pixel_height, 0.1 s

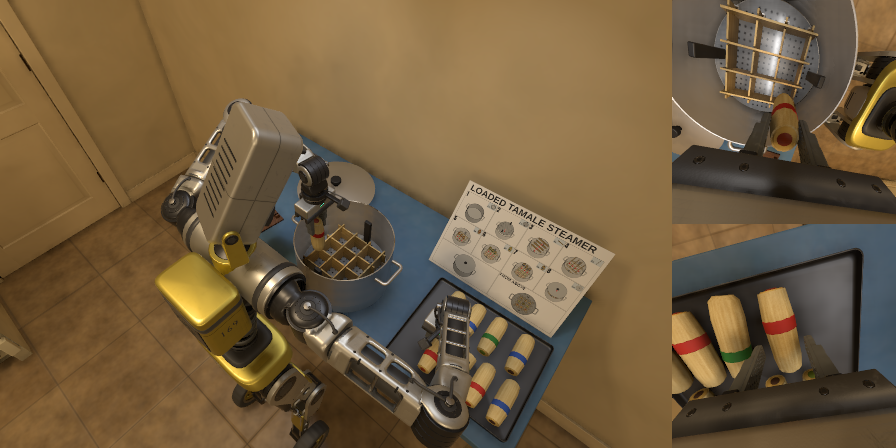R 267 1055 433, 0 100 0, -76 0 65, 55. L -69 859 703, -2 100 -1, -66 -2 -75, 36. Base. Camera 1109, -1 77 64, 100 2 0

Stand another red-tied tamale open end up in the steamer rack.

R437346038500500500500 L316234209500500500496 B500500500
